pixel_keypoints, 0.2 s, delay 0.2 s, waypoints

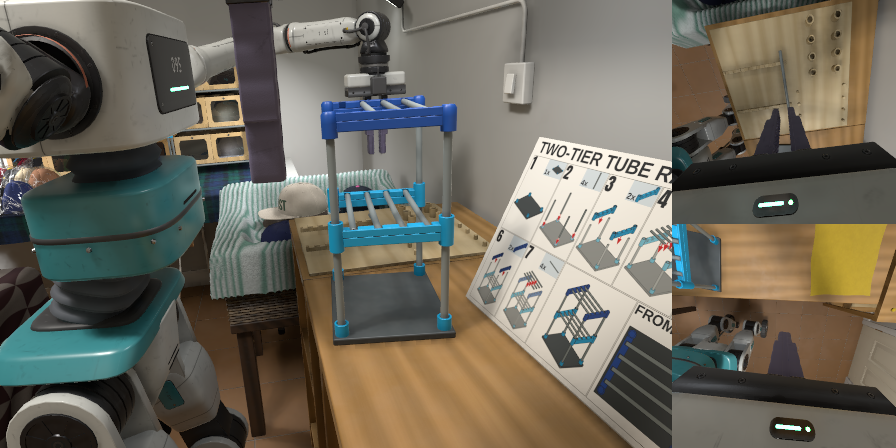R -50 -44 342, 6 95 31, 6 31 -95, 0. L 94 -175 1072, 6 95 32, 99 -10 13, 15. Base. Camera 406, -6 -95 -32

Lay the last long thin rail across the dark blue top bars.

R413144501433404507430413494 L539365545547438543533440544 B499500500
